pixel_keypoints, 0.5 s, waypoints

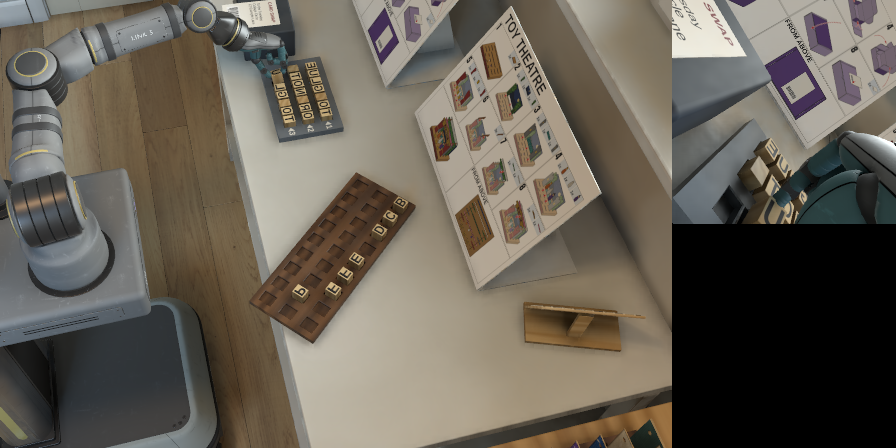R -125 -313 1638, 19 65 74, 95 -30 2, 8, tips 12 26 104, 13 55 105, 6 38 53. Base. Camera 1255, 3 -54 -84

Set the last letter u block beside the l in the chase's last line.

R434215500435281506445278507t501509498i501490497m500500500 B500500500
